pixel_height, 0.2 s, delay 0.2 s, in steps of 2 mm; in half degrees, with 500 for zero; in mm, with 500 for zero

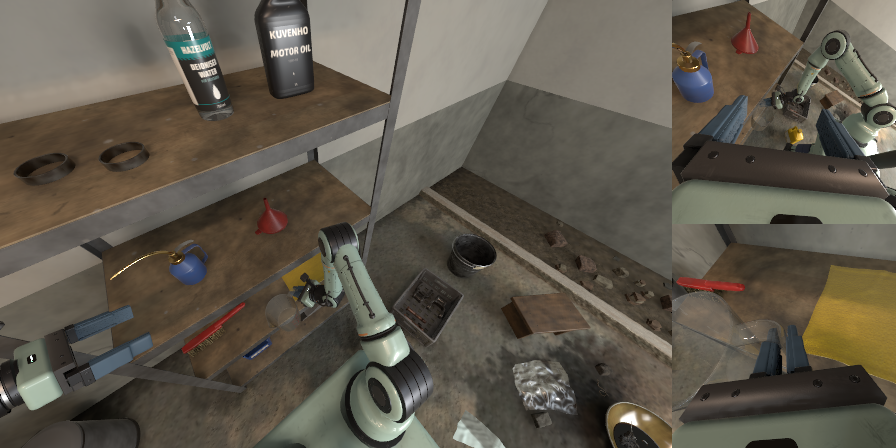R -173 916 378, -74 60 31, 39 0 92, 13. L -375 441 113, 58 45 68, 81 -23 -54, 94. Camera 1612, 0 77 63, 100 0 0

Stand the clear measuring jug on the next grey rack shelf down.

R286284332500510500488 L132327586
